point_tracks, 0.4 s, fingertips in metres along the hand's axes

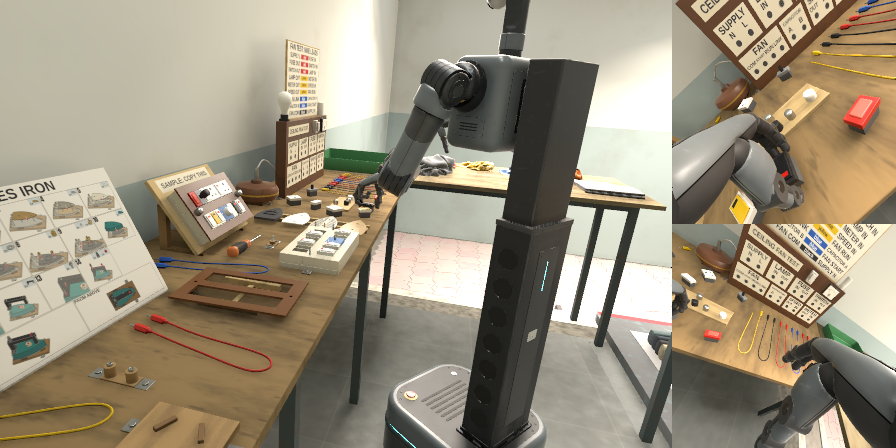R 412 -318 1868, -5 96 28, -83 -19 52, 96, tips 17 -13 122, 29 106 123, 6 107 125, -18 107 121. L 127 -79 1719, -6 95 30, 93 16 -34, 50, tips 17 -11 124, 26 -78 125, 6 -77 125, -13 -40 67. Base. Camera 463, 6 -95 -30
0: (435.4, 118.7, 1.834)
1: (445.5, 149.2, 1.838)
2: (419.5, 146.3, 1.898)
3 thumb: (0.017, -0.013, 0.122)
4 index: (0.029, 0.106, 0.123)
5 middle: (0.006, 0.107, 0.125)
6 ring: (-0.018, 0.107, 0.121)
10: (370.1, 172.3, 1.683)
11: (376.1, 204.0, 1.707)
12: (359.1, 201.4, 1.731)
13 thumb: (0.017, -0.011, 0.124)
14 index: (0.026, -0.078, 0.125)
15 middle: (0.006, -0.077, 0.125)
16 ring: (-0.013, -0.040, 0.067)
base: (0.000, 0.000, 0.000)

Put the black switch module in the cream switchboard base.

0: (435.4, 118.7, 1.833)
1: (445.4, 149.2, 1.838)
2: (419.4, 146.3, 1.897)
4 index: (0.029, 0.106, 0.124)
5 middle: (0.006, 0.106, 0.125)
10: (370.1, 172.3, 1.682)
11: (374.4, 203.8, 1.709)
12: (360.7, 201.7, 1.728)
13 thumb: (0.017, -0.016, 0.124)
14 index: (0.026, -0.071, 0.125)
15 middle: (0.006, -0.071, 0.125)
